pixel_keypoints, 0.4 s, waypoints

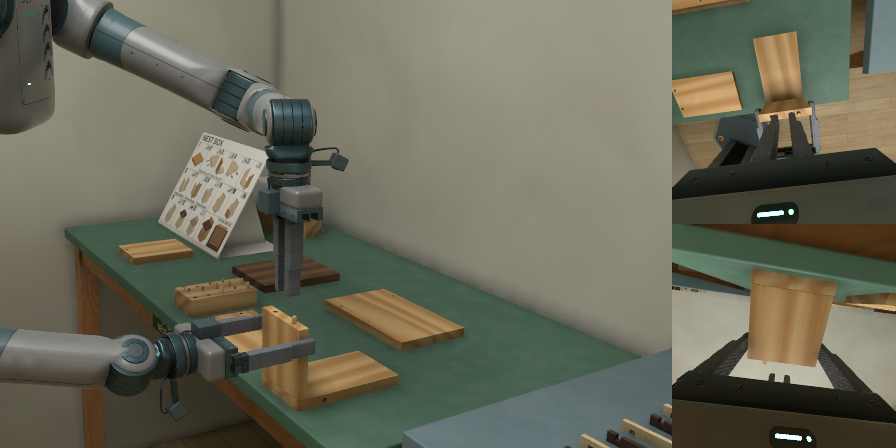R -80 176 1291, 83 -10 54, -55 -22 81, 119. L -77 97 1275, -2 97 25, 55 22 -81, 19. Base. Camera 599, 3 -97 -25

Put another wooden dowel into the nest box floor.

R382681500470681504430642497 L420452620425555617413546617 B500500500
